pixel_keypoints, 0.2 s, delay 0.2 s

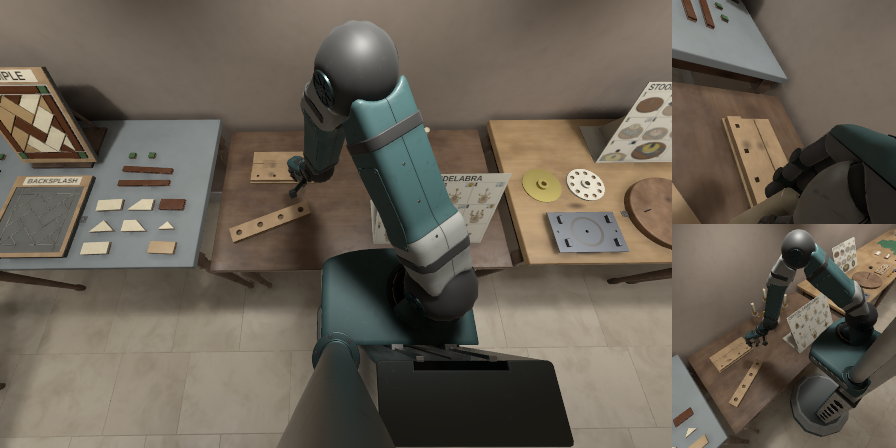R -120 -146 879, -1 36 93, -57 -77 29, 14, tips 15 32 124, 24 60 125, 6 60 125. Base. Head 0 69. Camera 988, 0 -36 -93

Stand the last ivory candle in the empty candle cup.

R489377487491414491489408487t500514496i499493498m500493497 B500500500 E500499
